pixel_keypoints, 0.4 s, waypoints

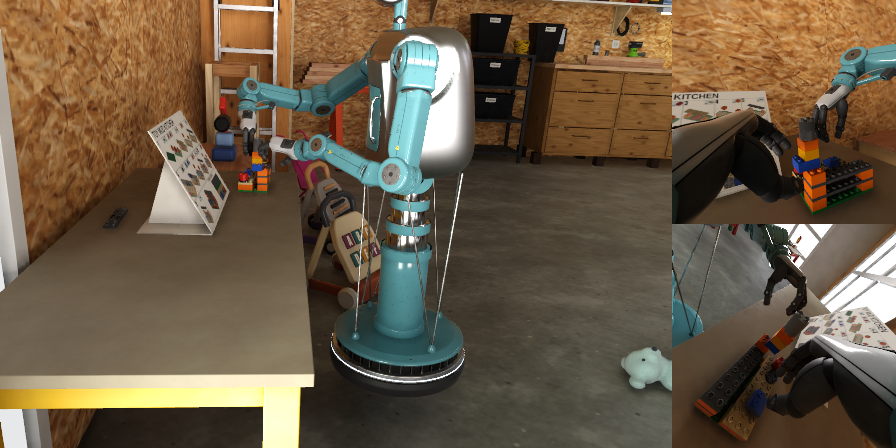R -297 -252 1980, -5 95 31, 5 31 -95, 29, tips 13 24 125, 21 68 125, 4 68 125. L -198 -211 1830, -38 36 85, 87 45 20, 45, tips 13 -15 123, 22 -75 126, 4 -75 125. Base. Camera 1223, 5 -95 -31

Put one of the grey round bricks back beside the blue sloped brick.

R416298477416349482415354472t502491500i500511500m500511500 L439370498443400502421388502t501501500i499497499m500496500 B500500500
